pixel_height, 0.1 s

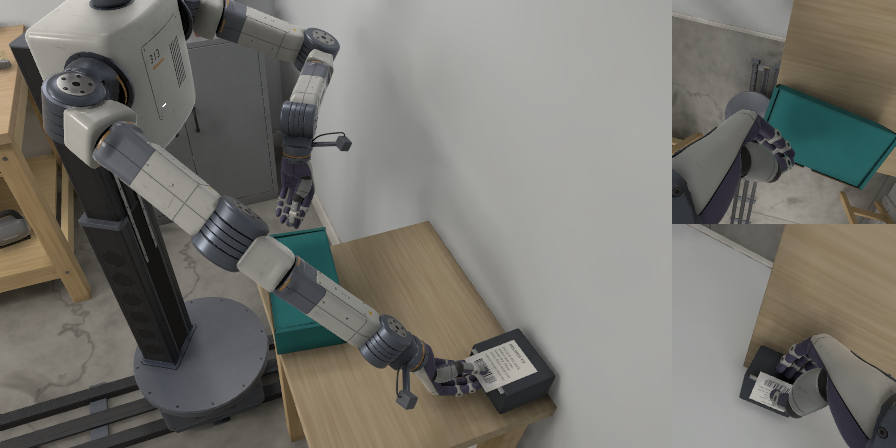R 264 916 521, 99 9 8, -9 100 -1, 25, tips 15 27 124, 21 66 125, 4 67 125, -12 67 122, -28 70 109. L -95 816 842, -26 59 -76, -19 -81 -56, 0, tips 15 -42 124, 21 -51 125, 4 -49 125, -12 -51 122, -28 -55 110. Base. Camera 989, 0 70 71, 100 0 0

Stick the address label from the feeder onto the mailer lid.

R477376073500500500493t500505500i500495500m500495500r500494500l500495500 L293220173t500497499i500504498m500500499r500500500l501502500 B500500500
